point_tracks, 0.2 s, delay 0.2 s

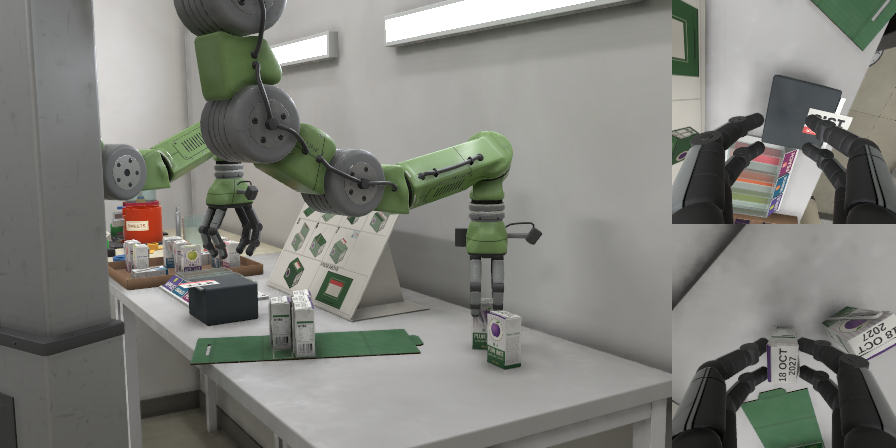R 259 140 1309, 2 99 13, -17 13 -98, 29, tips 19 -23 147, 18 22 146, -18 24 147, -18 -25 146. L -216 53 1574, 2 99 12, -77 10 -64, 45, tips 18 31 147, 18 -31 147, -18 -31 147, -18 30 146. Base. Camera 387, -2 -99 -13
0: (485.6, 235.6, 1.294)
1: (484.8, 301.1, 1.333)
2: (485.4, 307.8, 1.286)
3: (0.019, -0.023, 0.147)
4: (0.018, 0.022, 0.146)
5: (-0.018, 0.024, 0.147)
6: (-0.018, -0.025, 0.146)
10: (228.6, 190.9, 1.560)
11: (217.2, 250.5, 1.554)
12: (244.2, 246.8, 1.595)
13: (0.018, 0.031, 0.147)
14: (0.018, -0.031, 0.147)
15: (-0.018, -0.031, 0.147)
16: (-0.018, 0.030, 0.146)
base: (0.000, 0.000, 0.000)

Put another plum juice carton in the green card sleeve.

0: (485.6, 233.9, 1.293)
1: (484.9, 300.5, 1.325)
2: (485.3, 305.2, 1.293)
3: (0.019, -0.016, 0.145)
4: (0.018, 0.014, 0.144)
5: (-0.018, 0.017, 0.145)
6: (-0.018, -0.020, 0.145)
10: (228.5, 190.8, 1.560)
11: (217.1, 250.5, 1.554)
12: (244.0, 246.8, 1.595)
14: (0.018, -0.030, 0.147)
16: (-0.018, 0.030, 0.147)
